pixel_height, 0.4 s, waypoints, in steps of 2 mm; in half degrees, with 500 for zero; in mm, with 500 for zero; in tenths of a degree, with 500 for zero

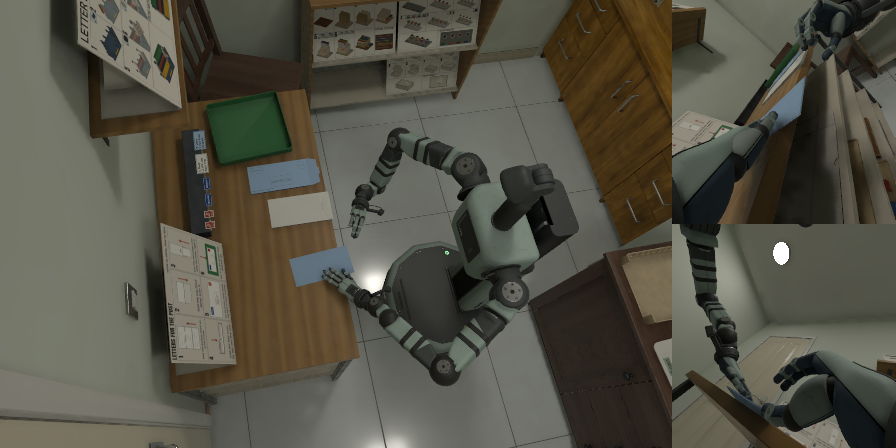R 191 1754 664, -27 25 -93, -8 -97 -24, 26, tips 13 19 104, 20 58 105, 5 59 105, -8 34 56. L 152 1802 481, -21 96 17, 73 27 -62, 25, tips 46 -87 62, 23 -121 81, 4 -130 85, -15 -121 82. Base. Camera 2589, 6 93 37, 100 -7 0

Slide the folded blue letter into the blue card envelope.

R349243410479495508487t501513498i499492498m500494498r500500498 L343288390498500497484t500500500i500502501m499510509r500502502 B500500500
